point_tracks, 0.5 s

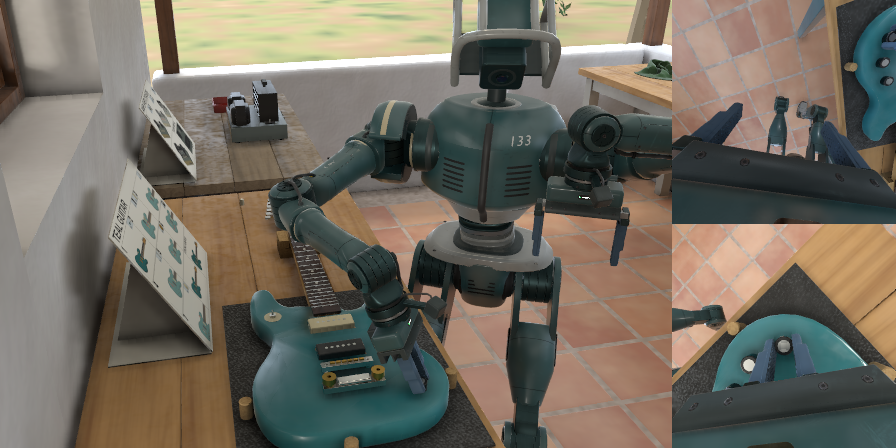R 135 253 1067, 38 88 27, -32 40 -86, 23. L 392 46 1074, 2 91 42, -95 -12 29, 110. Base. Camera 745, -2 -91 -42
0: (391.6, 316.4, 1.034)
1: (420.9, 370.6, 1.086)
2: (415.3, 386.8, 1.048)
10: (584.4, 182.8, 1.024)
11: (532.8, 246.1, 1.093)
12: (616.5, 256.4, 1.055)
base: (0.000, 0.000, 0.000)

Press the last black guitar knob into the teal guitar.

0: (391.9, 317.1, 1.034)
1: (419.4, 375.3, 1.076)
2: (416.8, 382.9, 1.059)
10: (584.7, 183.9, 1.023)
11: (533.0, 247.1, 1.092)
12: (616.7, 257.5, 1.054)
